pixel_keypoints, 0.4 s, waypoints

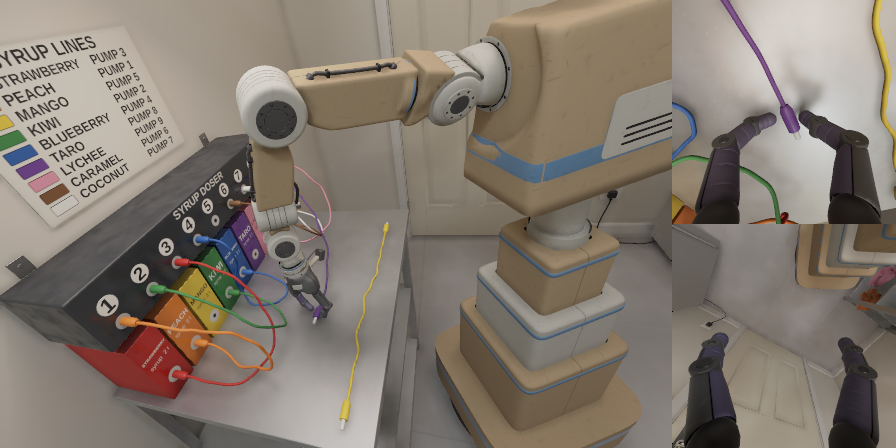R 749 -425 870, 22 79 57, -94 32 -8, 126, tips 0 -74 146, 0 74 147. L -51 212 767, 25 76 60, 80 19 -57, 25, tips 0 25 145, 0 -16 144. Base. Camera 609, -22 -79 -57

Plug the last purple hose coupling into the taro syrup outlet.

R776200500786263500740285500 L476548541488621481468612489t500504502i500487503
